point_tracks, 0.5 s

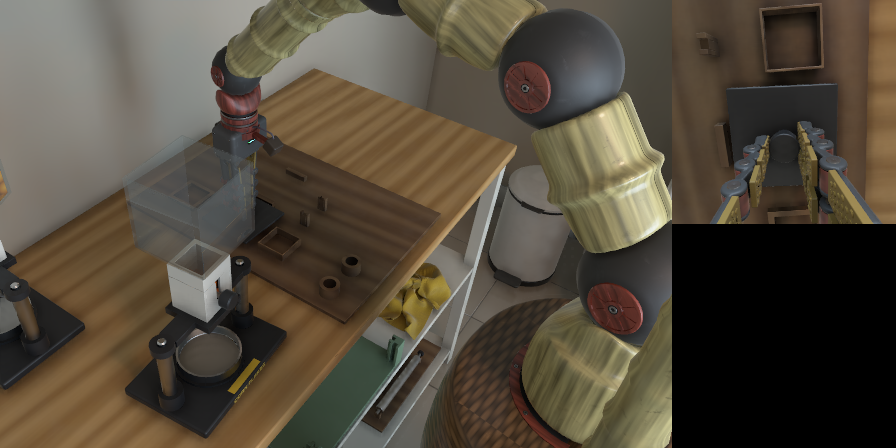R -177 -41 1254, -6 76 65, -58 50 -64, 28. Camera 1674, 6 -76 -65
0: (239.8, 148.8, 1.177)
1: (250.4, 195.4, 1.270)
2: (233.5, 207.4, 1.239)

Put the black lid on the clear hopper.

0: (241.9, 121.3, 1.121)
1: (251.3, 173.0, 1.211)
2: (236.7, 183.1, 1.186)
